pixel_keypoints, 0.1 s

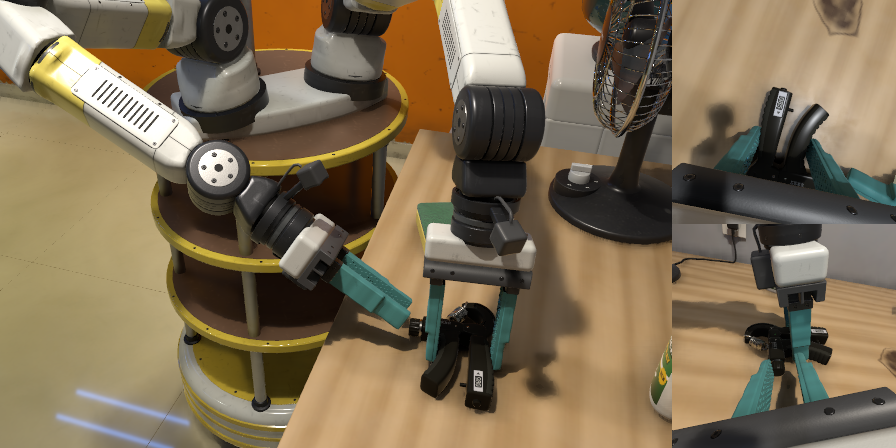R 73 100 740, 81 59 1, -17 24 -96, 30. L 145 145 713, -5 93 35, -99 -11 13, 60. Camera 551, 1 -81 -58

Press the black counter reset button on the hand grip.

R474553441561633451558664449 L640544500596682499657694501
